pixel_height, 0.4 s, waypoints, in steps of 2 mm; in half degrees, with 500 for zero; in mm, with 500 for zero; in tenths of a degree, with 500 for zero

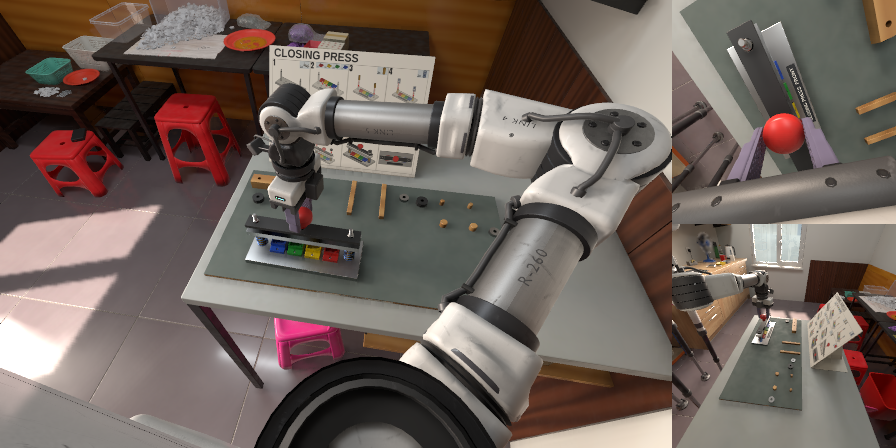R -69 475 400, 0 100 0, 37 0 93, 44. Base. Camera 1414, 0 78 63, 100 0 0

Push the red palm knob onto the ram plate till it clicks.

R301222460500500500491 B500500500
